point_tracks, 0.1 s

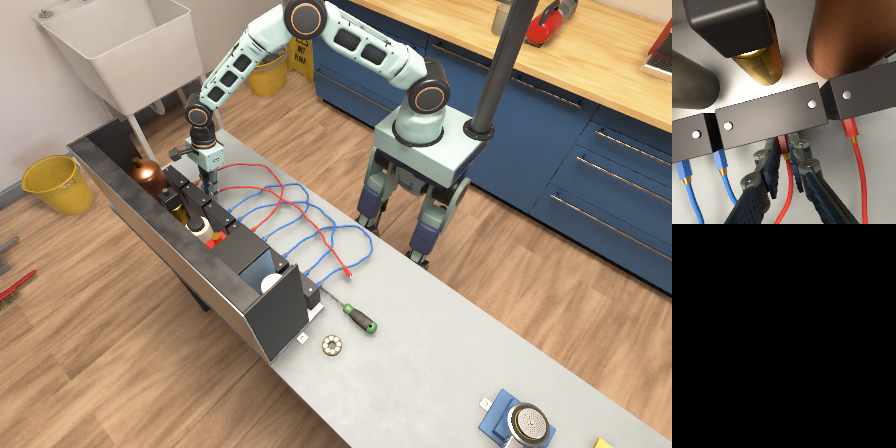R -379 -93 1177, -13 69 71, -75 -54 39, 13. Base. Camera 976, -2 -57 -82
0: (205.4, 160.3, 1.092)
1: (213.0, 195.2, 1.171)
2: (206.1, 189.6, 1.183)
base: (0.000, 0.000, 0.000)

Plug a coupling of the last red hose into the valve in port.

0: (205.1, 160.4, 1.092)
1: (214.2, 196.5, 1.168)
2: (204.4, 188.5, 1.186)
